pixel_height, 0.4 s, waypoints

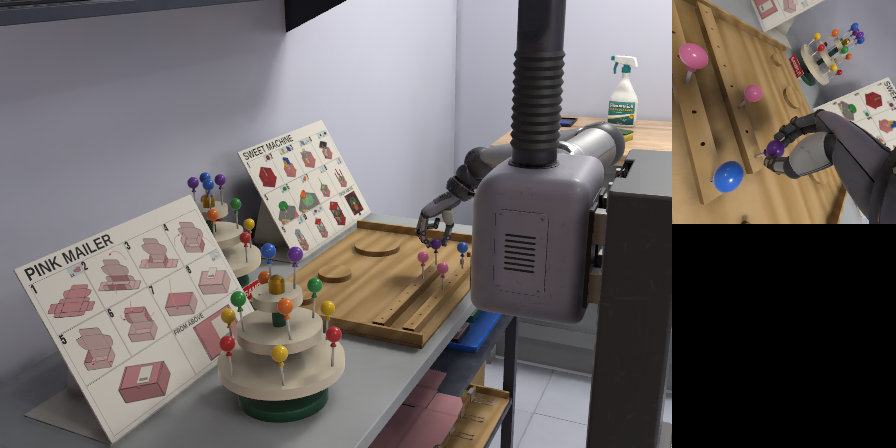R 205 592 1594, 0 100 0, -100 0 -1, 21, tips 13 22 105, 20 57 105, 6 56 106, -8 34 55. Base. Camera 676, -1 32 95, 100 3 0

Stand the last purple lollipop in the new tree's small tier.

R435238090500499500483t501515496i499494499m500493498r500500498 B500500500
